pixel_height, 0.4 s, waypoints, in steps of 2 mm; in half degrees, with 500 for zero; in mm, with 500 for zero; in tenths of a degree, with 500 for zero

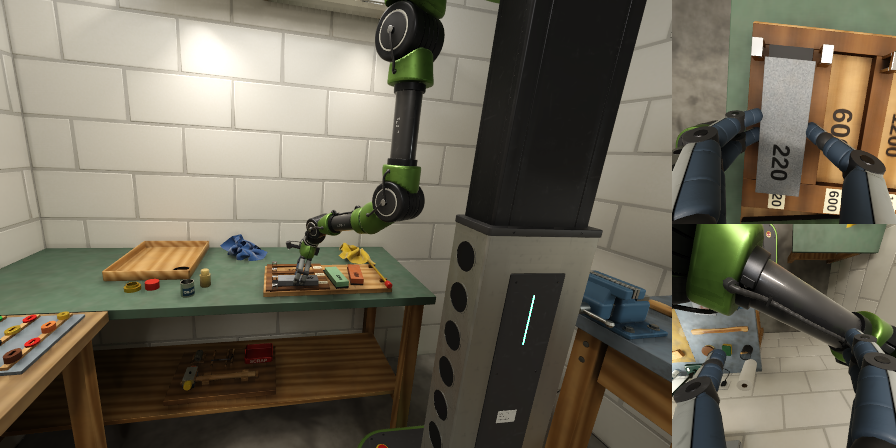R 684 -307 1000, 5 99 9, -28 -7 96, 126, tips 0 -75 146, 12 74 147, -12 74 147. L -114 468 1055, -28 96 -8, -21 3 98, 44, tips 0 30 145, 12 -31 146, -12 -31 146. Base. Camera 1282, 1 23 97, 100 -6 0

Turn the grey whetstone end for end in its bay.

R569059794 L297277406500500497485t500477492i500520495m500520495 B500500500
